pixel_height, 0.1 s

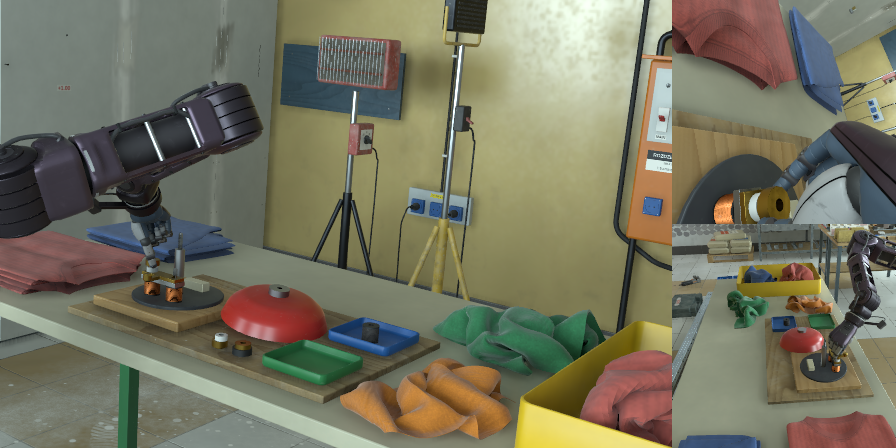R -294 403 1537, 26 97 3, -16 1 99, 10, tips 12 23 104, 13 55 105, 5 37 53, -9 34 48, -18 35 43. Base. Camera 505, 2 20 98, 100 -7 0

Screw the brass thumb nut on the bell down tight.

R151258102500562499490t503515496i501485495m500500500r500501499l500499500
